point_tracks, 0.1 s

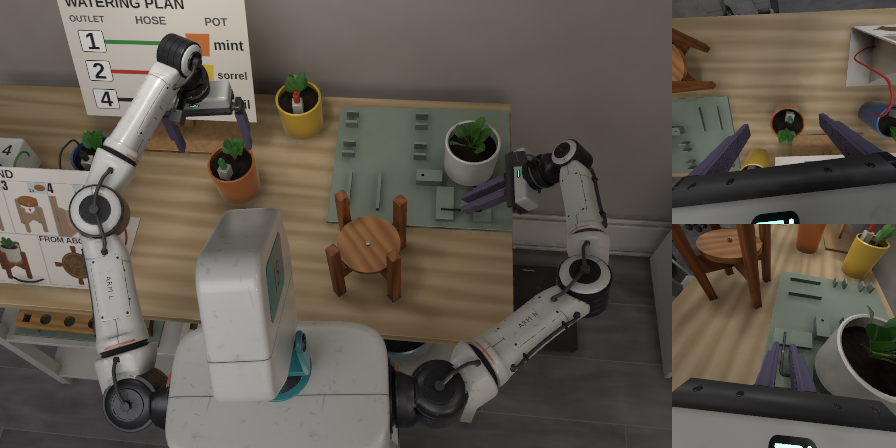R 294 -46 1492, -65 31 70, 10 -87 48, 18. L -249 -165 1381, 8 49 87, -100 3 7, 128. Base. Camera 1354, -8 -49 -87
0: (512.1, 183.4, 1.409)
1: (467.3, 210.0, 1.483)
2: (467.3, 195.2, 1.501)
10: (198.9, 105.4, 1.277)
11: (178.6, 144.2, 1.386)
12: (249.4, 141.1, 1.376)
base: (0.000, 0.000, 0.000)

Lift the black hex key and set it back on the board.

0: (511.3, 186.6, 1.418)
1: (466.7, 212.5, 1.493)
2: (466.9, 197.7, 1.511)
10: (198.9, 105.4, 1.276)
11: (178.6, 144.1, 1.386)
12: (249.4, 141.1, 1.375)
